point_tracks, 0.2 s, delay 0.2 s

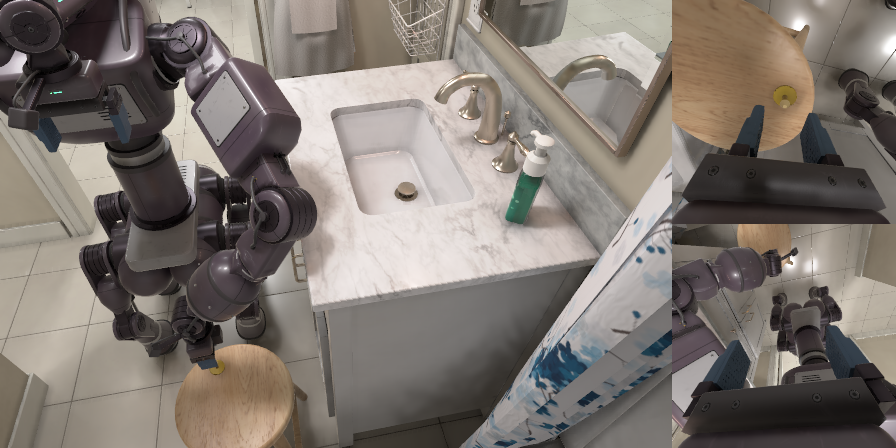R -375 -136 680, 3 68 73, -98 15 -10, 94. L -312 316 1095, 3 69 72, -22 -70 68, 47. Camera 1539, -3 -68 -73
0: (48.1, 58.1, 0.592)
1: (126.3, 128.4, 0.686)
2: (48.2, 138.2, 0.675)
10: (194.8, 326.7, 1.009)
11: (206.9, 340.6, 1.118)
12: (207.6, 365.1, 1.073)

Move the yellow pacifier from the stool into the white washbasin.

0: (48.0, 57.9, 0.592)
1: (126.2, 128.3, 0.686)
2: (48.2, 138.0, 0.675)
10: (194.7, 328.0, 1.011)
11: (207.2, 341.4, 1.121)
12: (207.9, 365.9, 1.076)
